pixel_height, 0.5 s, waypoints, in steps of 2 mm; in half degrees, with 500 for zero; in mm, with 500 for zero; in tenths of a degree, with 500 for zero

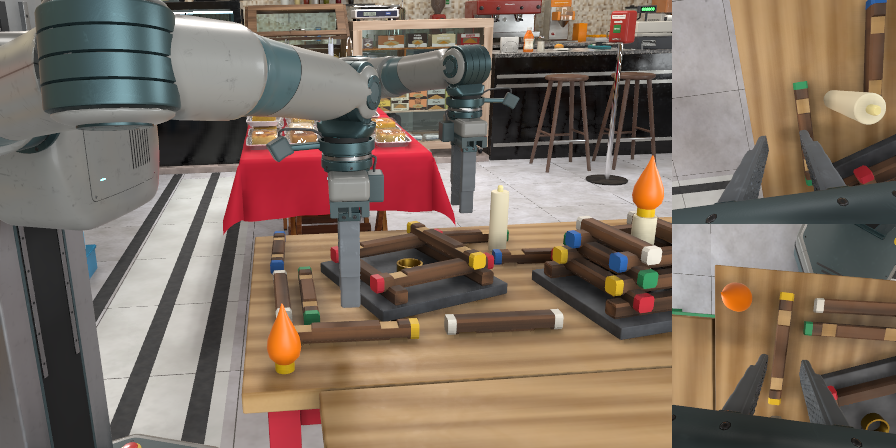R 11 343 802, 0 100 0, -3 0 100, 46. L 235 345 1216, 0 100 0, 11 0 -99, 46. Base. Camera 1213, -1 30 95, 100 2 0

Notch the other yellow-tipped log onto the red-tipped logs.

R345299428500496501500 L461202434 B500500500
